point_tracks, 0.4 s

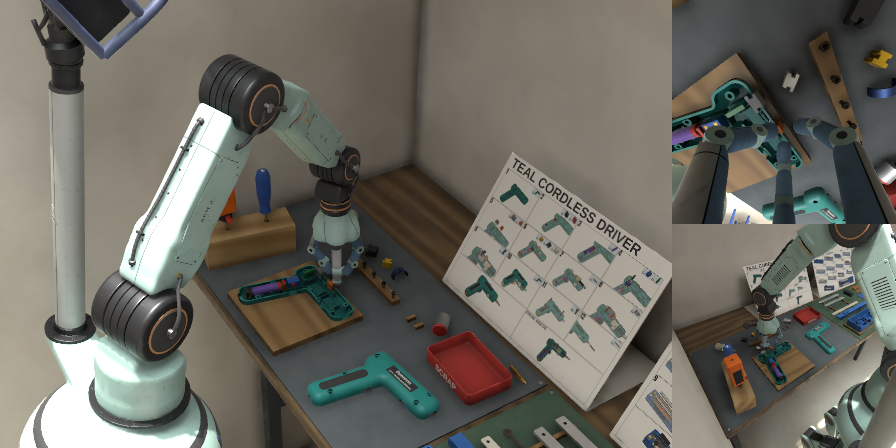R 2 96 1909, 2 84 55, 87 26 -42, 21, tips 0 -16 141, 18 10 147, -17 10 146. Base. Camera 1263, 0 -80 -59
0: (335.0, 220.8, 1.844)
1: (326.9, 268.5, 1.918)
2: (345.0, 274.2, 1.901)
3: (0.000, -0.016, 0.141)
4: (0.018, 0.010, 0.147)
5: (-0.017, 0.010, 0.146)
base: (0.000, 0.000, 0.000)

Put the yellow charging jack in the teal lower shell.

0: (367.0, 202.4, 1.869)
1: (355.1, 251.8, 1.938)
2: (376.9, 254.1, 1.931)
3: (0.000, -0.021, 0.146)
5: (-0.016, 0.010, 0.146)
